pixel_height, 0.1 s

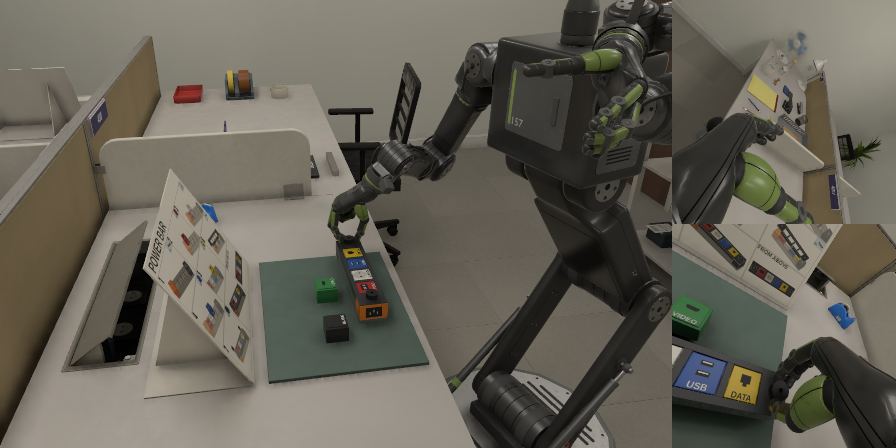R 22 660 1215, 0 100 -1, -100 0 8, 19, tips 14 29 124, 23 64 125, 6 63 125, -10 43 56, -22 42 51. L 255 177 650, -92 14 -37, -39 -34 86, 96, tips 15 12 123, 21 -106 124, 4 -106 125, -13 -107 122, -28 -104 102. Base. Camera 734, -1 46 89, 100 1 0

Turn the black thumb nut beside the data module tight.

R348235076501484500506t501496500i500504500m500504500r499500500l500500500 L563097557500500500500 B500500500
